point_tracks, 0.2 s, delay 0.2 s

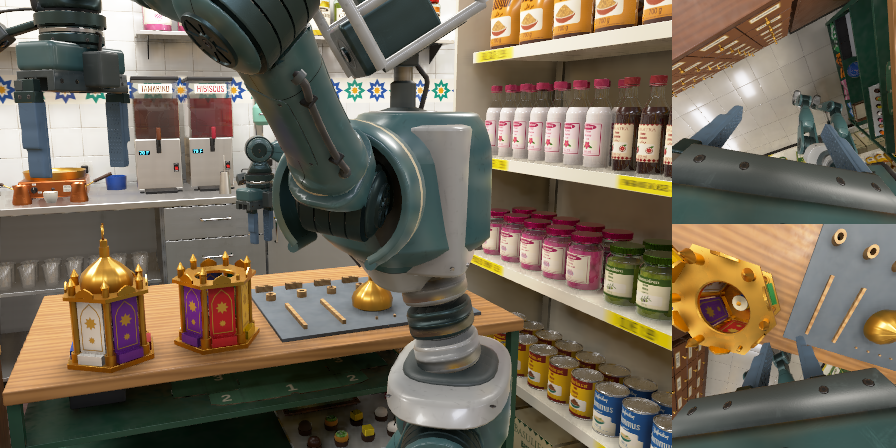R -178 31 1436, 1 98 19, 63 -15 76, 34. L -276 -69 657, 1 98 19, 31 -18 93, 110. Base. Camera 538, -1 -98 -19
0: (258.7, 186.1, 1.414)
1: (252.1, 238.2, 1.416)
2: (268.4, 234.3, 1.457)
10: (71.9, 45.5, 0.635)
11: (120.5, 155.3, 0.718)
12: (35.6, 165.4, 0.597)
base: (0.000, 0.000, 0.000)

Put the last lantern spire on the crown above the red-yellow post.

0: (297.4, 193.4, 1.442)
1: (292.2, 244.6, 1.441)
2: (304.6, 240.4, 1.487)
10: (72.2, 45.4, 0.635)
11: (120.6, 155.2, 0.718)
12: (35.8, 165.3, 0.597)
